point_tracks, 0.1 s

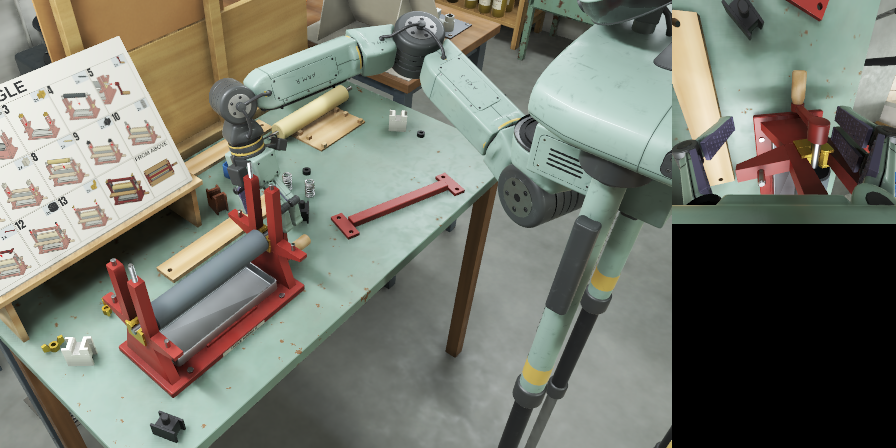R -128 -11 1242, 20 82 54, 74 23 -63, 116. Base. Camera 928, 0 -74 -67
0: (251.8, 163.3, 1.178)
1: (246.0, 209.7, 1.285)
2: (293.3, 225.5, 1.199)
base: (0.000, 0.000, 0.000)

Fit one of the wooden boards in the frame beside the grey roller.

0: (251.1, 157.1, 1.169)
1: (245.3, 204.4, 1.276)
2: (293.0, 219.9, 1.190)
